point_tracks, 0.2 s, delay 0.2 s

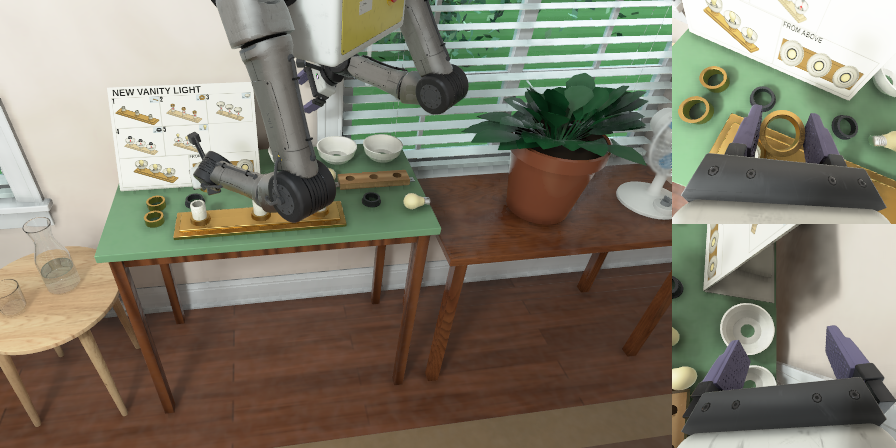R -99 -397 1505, -73 37 58, -24 -92 30, 94. L -347 -123 1330, -33 2 94, 92 -23 32, 51. Base. Camera 874, 2 -78 -63
0: (330.8, 71.9, 1.436)
1: (306.7, 109.5, 1.488)
2: (298.4, 78.0, 1.522)
10: (210.8, 172.7, 1.216)
11: (219.9, 175.0, 1.341)
12: (193.7, 180.4, 1.318)
base: (0.000, 0.000, 0.000)

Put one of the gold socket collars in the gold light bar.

0: (330.7, 71.9, 1.435)
1: (306.7, 109.4, 1.488)
2: (298.4, 77.9, 1.522)
10: (254.2, 173.2, 1.195)
11: (257.5, 176.0, 1.318)
12: (235.2, 180.7, 1.299)
